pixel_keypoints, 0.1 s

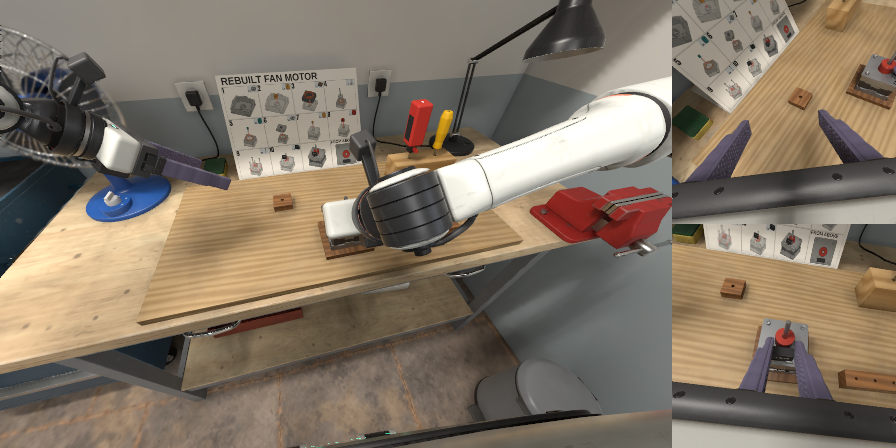R 26 -14 459, -15 0 99, 98 -16 15, 31. L -266 -106 464, 45 9 89, 78 45 -44, 102. Base. Camera 1331, 0 -69 -72

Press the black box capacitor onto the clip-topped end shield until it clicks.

R528485497496491496526484500 L300389500 B500500500
